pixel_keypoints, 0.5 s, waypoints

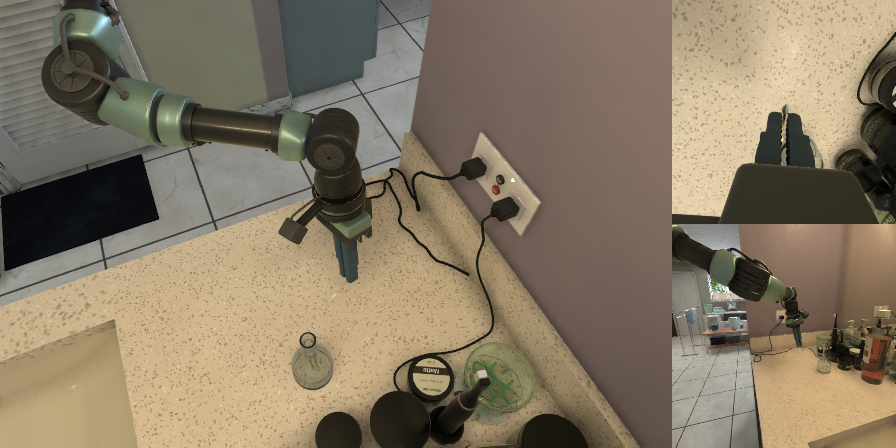R 20 73 728, 9 70 71, 60 53 -60, 4. Camera 762, -1 -55 -83

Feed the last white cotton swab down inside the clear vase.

R471498417501565430506579431
